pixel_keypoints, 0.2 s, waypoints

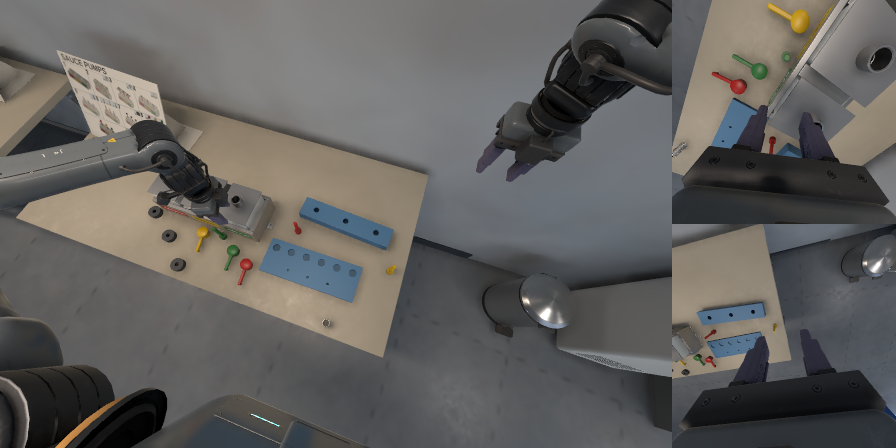R 304 -105 480, 0 36 93, 94 32 -12, 46. L -328 -33 741, 0 36 93, -6 -93 36, 45. Base. Head 19 69. Camera 868, 0 -36 -93

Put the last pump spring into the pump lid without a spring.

R708345500 L381474482400485485397517484 B500500500 E500499
